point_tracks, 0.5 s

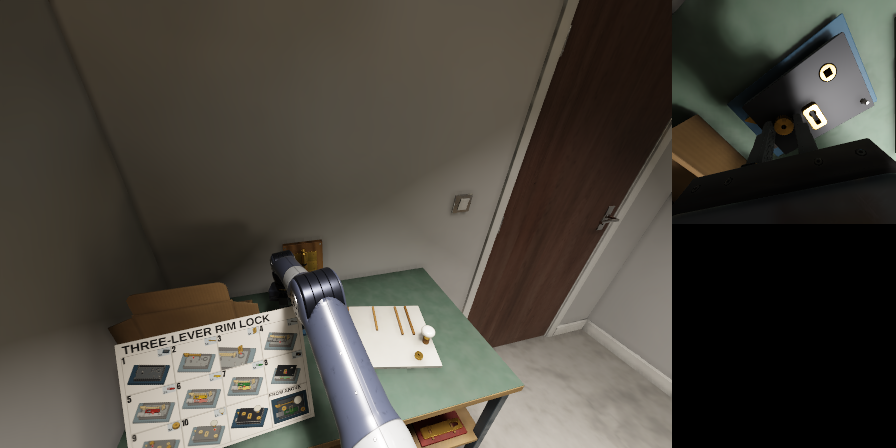R -172 322 914, 0 89 46, 100 3 -6, 29. Base. Camera 776, 0 -88 -47
0: (284.9, 285.7, 0.859)
1: (281.3, 310.8, 0.916)
2: (294.5, 311.4, 0.913)
base: (0.000, 0.000, 0.000)

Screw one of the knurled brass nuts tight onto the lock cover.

0: (284.8, 285.8, 0.859)
1: (281.1, 312.4, 0.909)
2: (294.6, 310.1, 0.919)
